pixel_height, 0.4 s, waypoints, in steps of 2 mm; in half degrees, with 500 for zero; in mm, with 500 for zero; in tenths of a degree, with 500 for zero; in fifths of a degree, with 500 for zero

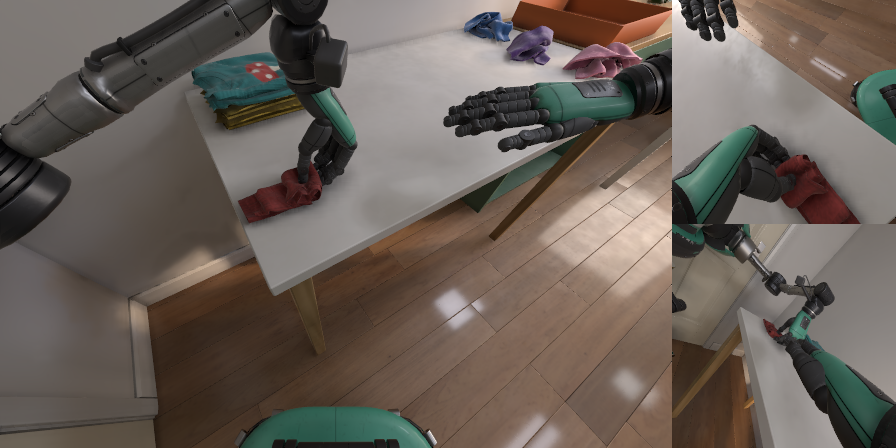R 245 235 291, -37 92 9, -93 -37 6, 29, tips 56 104 74, 27 143 97, 4 153 102, -18 145 98, -40 123 85. L -39 266 292, -46 87 -17, -82 -49 -29, 11, tips 15 -34 125, 21 -61 125, 4 -58 126, -12 -56 122, -28 -67 110. Base. Head 0 32. Camera 1087, 0 80 59, 100 0 0

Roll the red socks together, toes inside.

R497161426500500500499t501500499i500500500m500500500r500500500 L308178409500500503489t500492499i500508500m500510499r500510500l500510500 B500500500
